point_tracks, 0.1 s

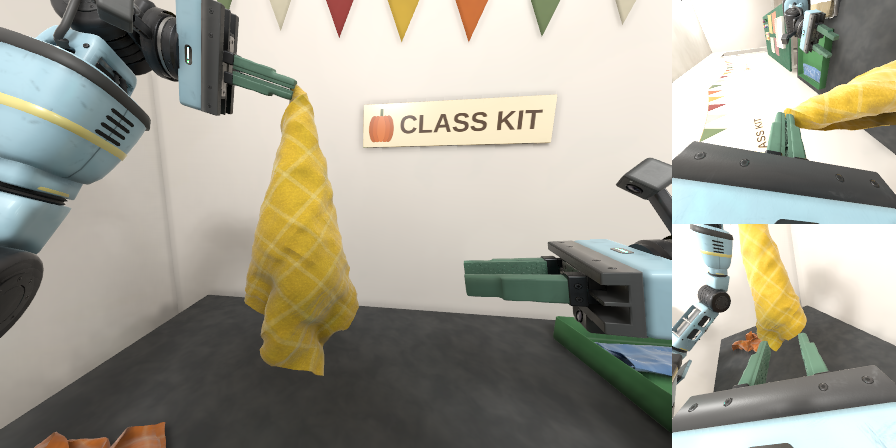R 154 57 244, -86 10 49, 48 -13 87, 40. L -64 -174 286, 96 27 10, -29 83 47, 1. Base. Head 9 9. Camera 374, 0 -99 -15
0: (646.9, 277.6, 0.185)
1: (478.5, 286.1, 0.218)
2: (474.7, 267.3, 0.270)
10: (188.4, 53.7, 0.274)
11: (283.1, 95.6, 0.291)
12: (286.1, 77.2, 0.281)
base: (0.000, 0.000, 0.000)
head: (0.151, 0.150)

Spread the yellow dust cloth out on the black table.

0: (647.2, 277.7, 0.185)
1: (478.7, 286.1, 0.218)
2: (474.8, 267.3, 0.270)
10: (187.5, 52.6, 0.271)
11: (283.9, 94.6, 0.290)
12: (287.0, 77.2, 0.282)
